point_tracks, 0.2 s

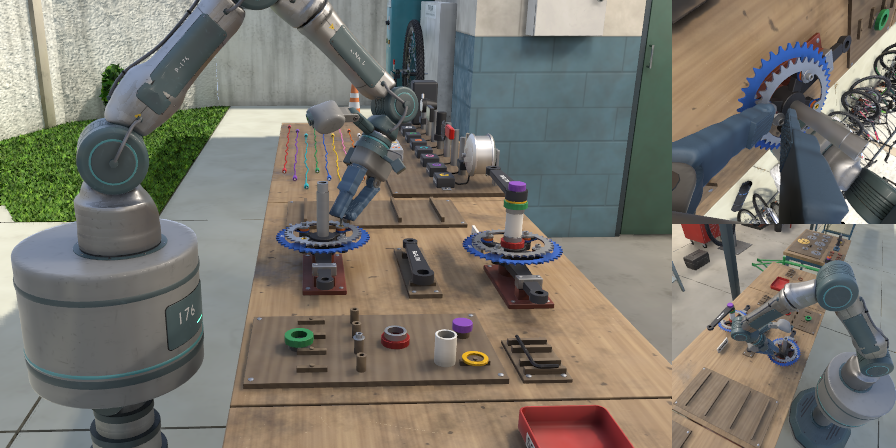R 7 -23 1404, -45 88 -14, -58 -41 -70, 13. Base. Camera 513, 0 -95 -32
0: (365.4, 159.1, 1.421)
1: (343.3, 214.9, 1.416)
2: (333.6, 207.9, 1.393)
base: (0.000, 0.000, 0.000)

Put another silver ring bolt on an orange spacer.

0: (365.2, 160.1, 1.422)
1: (342.6, 215.3, 1.415)
2: (334.3, 209.3, 1.395)
